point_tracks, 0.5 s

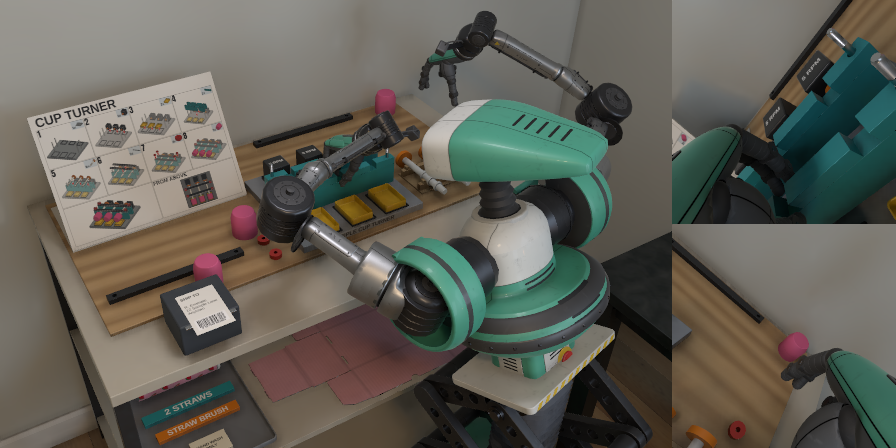R 252 -322 1858, 0 80 60, -58 -49 65, 95, tips 14 -8 124, 24 102 125, 7 102 126, -10 40 66, -21 40 59. L 6 -112 1751, -29 77 57, 51 63 -59, 21, tips 15 -27 125, 23 -63 125, 6 -64 125, -10 -43 56, -22 -42 51. Base. Camera 1064, -1 -80 -61
0: (442.0, 45.6, 1.785)
1: (454.1, 100.6, 1.820)
2: (422.6, 82.8, 1.895)
3: (0.014, -0.008, 0.124)
4: (0.024, 0.102, 0.125)
5: (0.007, 0.102, 0.126)
6: (-0.010, 0.040, 0.066)
7: (-0.021, 0.040, 0.059)
10: (353.5, 130.9, 1.683)
11: (342.2, 179.8, 1.739)
12: (333.0, 169.2, 1.764)
13: (0.015, -0.027, 0.125)
14: (0.023, -0.063, 0.125)
15: (0.006, -0.064, 0.125)
16: (-0.010, -0.043, 0.056)
17: (-0.022, -0.042, 0.051)
base: (0.000, 0.000, 0.000)

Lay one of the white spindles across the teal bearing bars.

0: (467.6, 38.2, 1.815)
1: (472.8, 94.1, 1.844)
2: (453.8, 73.7, 1.932)
3: (0.015, -0.008, 0.124)
4: (0.024, 0.102, 0.126)
10: (371.6, 99.6, 1.648)
11: (360.9, 151.1, 1.707)
12: (353.9, 135.0, 1.746)
13: (0.015, -0.020, 0.125)
14: (0.023, -0.073, 0.125)
15: (0.006, -0.073, 0.125)
16: (-0.010, -0.041, 0.064)
17: (-0.021, -0.039, 0.057)
